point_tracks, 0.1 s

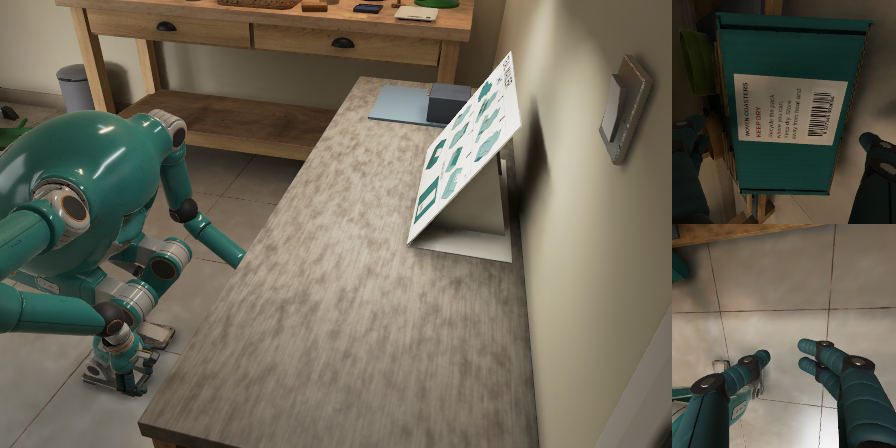R -454 364 1210, 7 72 69, -22 68 -70, 30, tips 0 -24 145, 12 23 147, -12 24 147. L -125 298 1810, 70 63 33, -70 52 49, 126, tips 0 89 136, 12 -88 138, -12 -88 138. Base. Camera 1383, 2 -82 -57
0: (124.3, 349.4, 1.128)
1: (147.4, 368.4, 1.227)
2: (137.1, 387.4, 1.193)
3: (0.000, -0.024, 0.145)
4: (0.012, 0.023, 0.147)
5: (-0.012, 0.024, 0.147)
10: (274.2, 287.5, 1.771)
11: (285.9, 316.7, 1.846)
12: (313.5, 298.3, 1.774)
13: (0.000, 0.089, 0.136)
14: (0.012, -0.088, 0.138)
15: (-0.012, -0.088, 0.138)
base: (0.000, 0.000, 0.000)

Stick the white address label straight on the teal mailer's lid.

0: (124.3, 349.5, 1.128)
1: (147.4, 368.5, 1.228)
2: (137.1, 387.5, 1.193)
4: (0.012, 0.024, 0.147)
5: (-0.012, 0.023, 0.147)
10: (279.6, 292.0, 1.779)
11: (290.9, 321.0, 1.854)
12: (318.7, 302.9, 1.783)
13: (0.000, 0.089, 0.137)
